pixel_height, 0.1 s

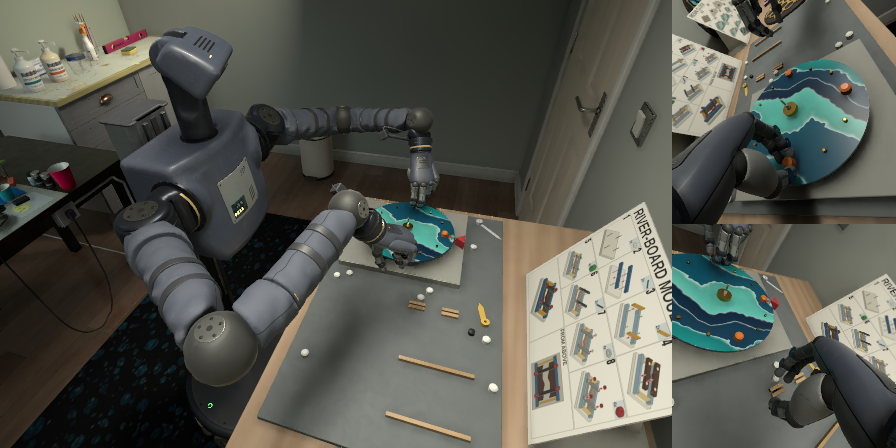R 94 613 592, 0 100 0, 93 0 36, 26, tips 15 27 124, 24 67 126, 6 67 125, -10 40 66, -21 39 60. L 194 661 885, 0 100 0, -2 0 100, 8, tips 15 -36 123, 24 -59 125, 6 -59 124, -10 -43 55, -22 -42 51. Base. Camera 742, -3 64 77, 100 5 0

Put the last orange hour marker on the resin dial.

R391263129500500500499t500501500r500500499l501500500 L414202073500500500492t502487495i499507498m500505498r500500500l501501501 B500500500
